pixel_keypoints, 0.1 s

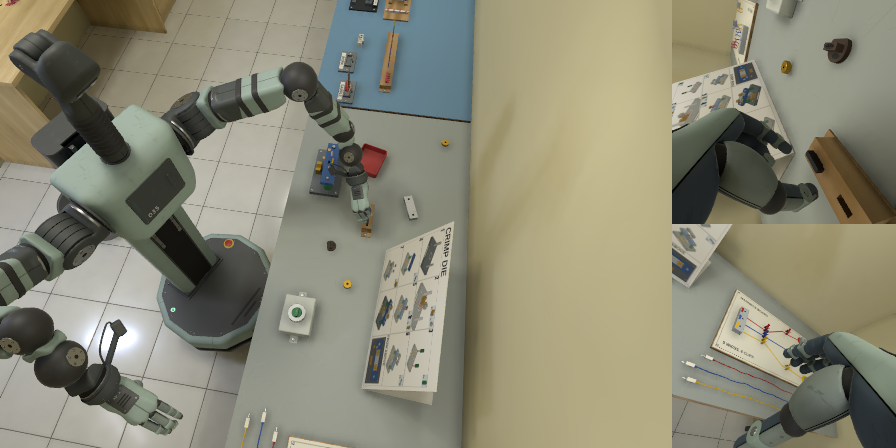R -335 333 793, 1 45 89, 83 49 -26, 81, tips 13 -10 103, 18 89 104, 3 90 105, -11 90 102. L 93 -31 1323, 40 47 78, 9 -87 48, 24, tips 13 -13 105, 13 -62 105, 5 -37 62, -8 -34 56. Base. Camera 1241, -1 -45 -89

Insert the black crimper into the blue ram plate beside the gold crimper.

R293755500 L515458499531481496529496500t500498500i500499500m500500500r500500500 B500500500
